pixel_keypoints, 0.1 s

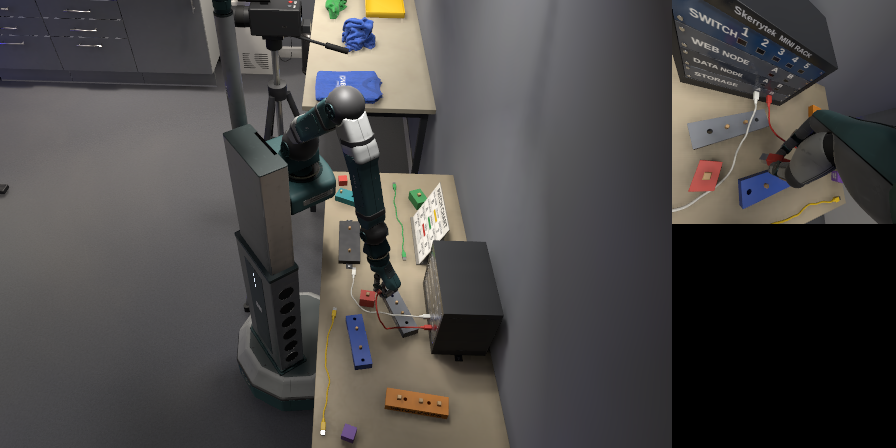R 133 208 1531, -30 57 76, 71 66 -22, 1, tips 16 35 124, 16 57 125, 7 45 63. Base. Camera 1423, 2 -69 -73

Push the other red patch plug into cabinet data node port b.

R554573496544601499547605498t503529487i506470484m500500500 B500500500
